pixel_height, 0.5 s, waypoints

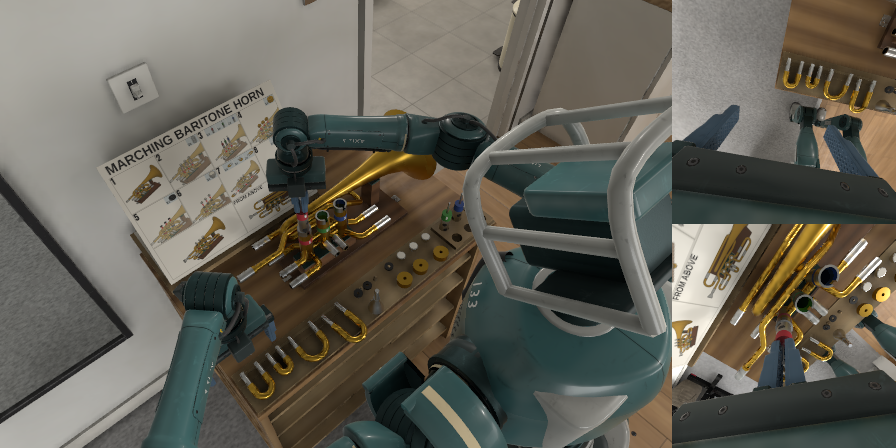R -98 799 656, 0 100 0, 100 0 4, 5. L -184 790 327, 0 100 1, 77 0 64, 110. Base. Camera 1037, -2 80 60, 100 3 0

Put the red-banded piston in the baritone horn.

R302221182500500500495 B500500500
